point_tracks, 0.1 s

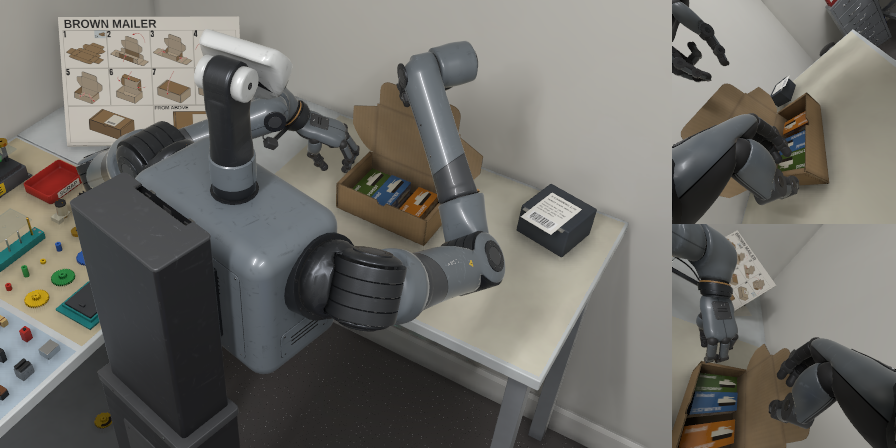R 159 -232 1667, 7 59 81, -41 -72 56, 30, tips 17 23 124, 26 70 125, 6 70 125, -13 40 67. L -2 -127 1799, 15 60 79, -99 4 16, 28, tips 17 -23 123, 25 -68 124, 6 -68 124, -13 -40 66. Base. Camera 2035, 2 -74 -67
0: (415.9, 61.0, 1.570)
1: (421.3, 114.1, 1.653)
2: (409.5, 97.8, 1.681)
3: (0.017, 0.023, 0.124)
4: (0.026, 0.070, 0.125)
5: (0.006, 0.070, 0.125)
6: (-0.013, 0.040, 0.067)
10: (324.9, 124.7, 1.705)
11: (322.7, 164.1, 1.803)
12: (345.0, 162.9, 1.795)
13: (0.017, -0.023, 0.123)
14: (0.025, -0.068, 0.124)
15: (0.006, -0.068, 0.124)
16: (-0.013, -0.040, 0.066)
base: (0.000, 0.000, 0.000)

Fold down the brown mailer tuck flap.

0: (419.8, 50.7, 1.575)
1: (421.0, 105.1, 1.658)
2: (414.9, 86.7, 1.688)
4: (0.026, 0.071, 0.125)
5: (0.006, 0.071, 0.125)
10: (327.9, 126.7, 1.702)
11: (326.6, 160.3, 1.809)
12: (348.5, 163.0, 1.796)
13: (0.017, -0.024, 0.124)
14: (0.026, -0.070, 0.124)
15: (0.006, -0.070, 0.124)
16: (-0.013, -0.040, 0.068)
base: (0.000, 0.000, -0.001)
